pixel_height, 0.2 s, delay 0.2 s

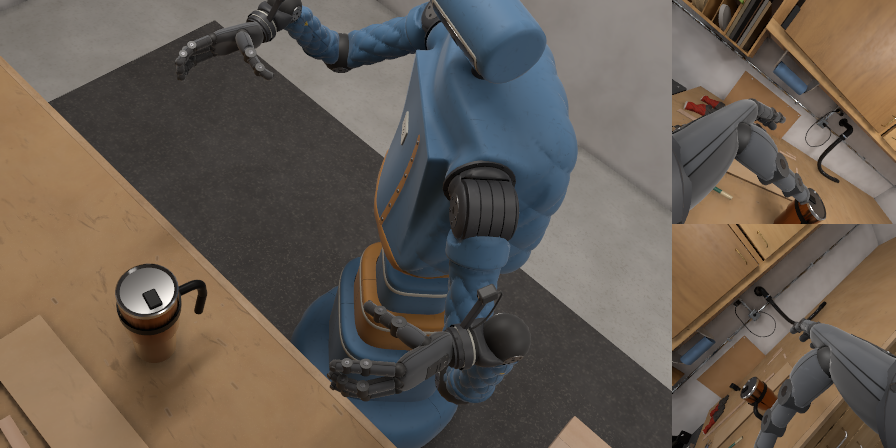R -85 948 1010, 0 23 -97, -100 1 0, 96, tips 16 -37 106, 32 130 106, 6 131 107, -20 131 104. L 151 897 451, -90 16 41, 42 7 90, 96, tips 17 13 122, 29 -106 124, 6 -107 125, -18 -107 121. Camera 1314, 11 81 58, 99 -14 0

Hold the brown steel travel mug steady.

R223076366500500500500t500500500i500500500m500500500r500500500 L308356363496519495500
